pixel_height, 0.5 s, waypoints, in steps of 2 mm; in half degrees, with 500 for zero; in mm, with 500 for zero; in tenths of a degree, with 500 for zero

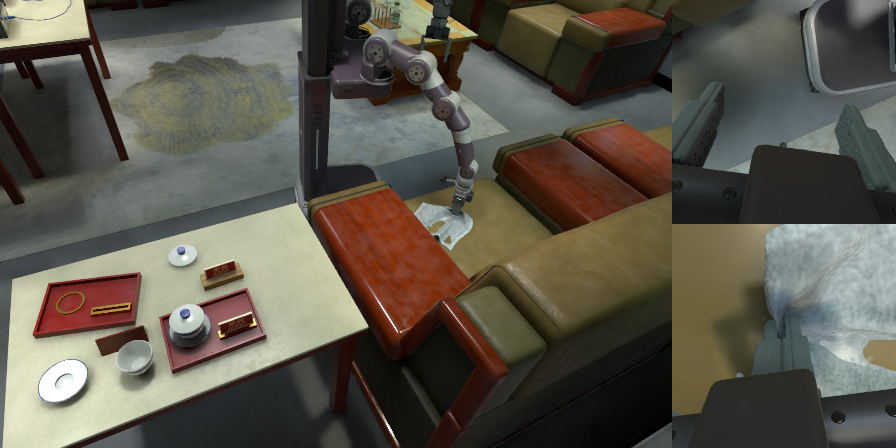R 575 1246 1332, 4 100 -2, -44 -1 -90, 4. L 456 800 1813, -5 94 -34, -98 1 17, 94. Base. Camera 1692, 4 71 70, 100 -5 0

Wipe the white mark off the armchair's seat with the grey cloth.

R444206221503498505496 L432057446 B500500500
